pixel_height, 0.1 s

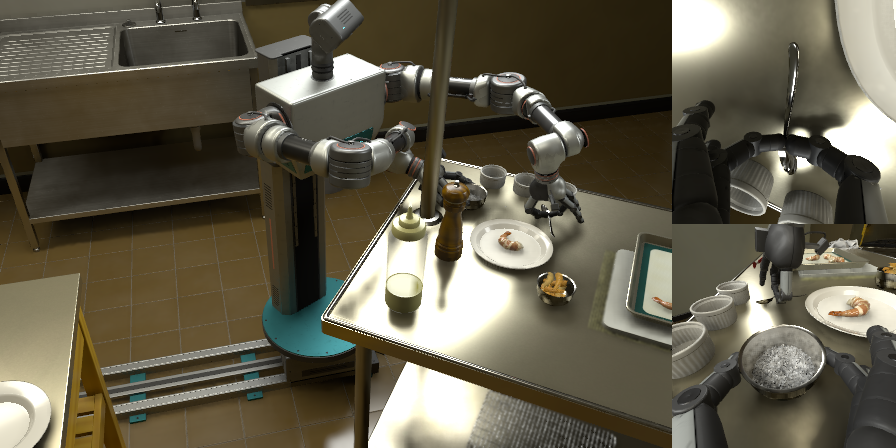R 366 1021 1516, 88 29 -37, -38 -3 -93, 76, tips 0 -49 145, 23 88 140, 0 44 147, -23 84 142. L 581 1049 1444, 26 96 13, -96 25 12, 0, tips 0 11 128, 23 -78 145, 0 -7 131, -23 -77 145. Base. Camera 1058, 0 60 80, 100 0 0

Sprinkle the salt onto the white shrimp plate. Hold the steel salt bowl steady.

R467193038500500500486t500505500i500498502m500492500r500501500 L548216008500500500507t500506501i500498499m500494501r500497499 B500500500
